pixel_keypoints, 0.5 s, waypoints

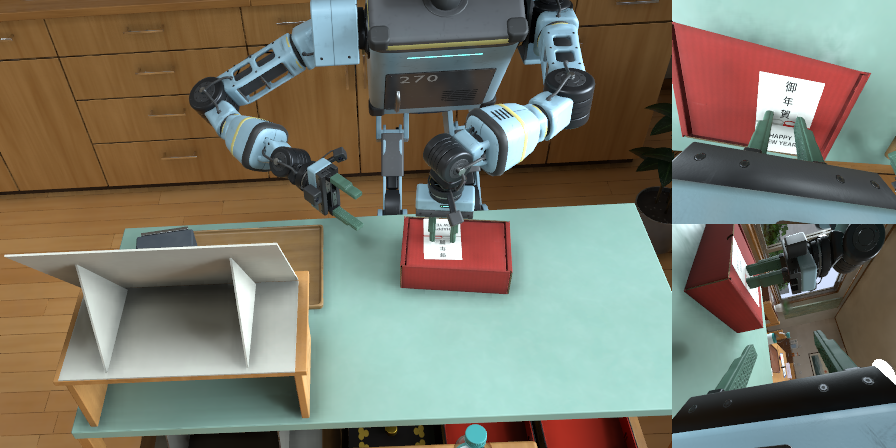R 40 -31 1501, 68 50 -54, -5 -70 -71, 80. L 219 23 1497, 6 69 72, -99 -5 13, 30. Base. Camera 1184, -6 -69 -72

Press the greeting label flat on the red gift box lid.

R481436499 L607443498592506498616508498 B500501500
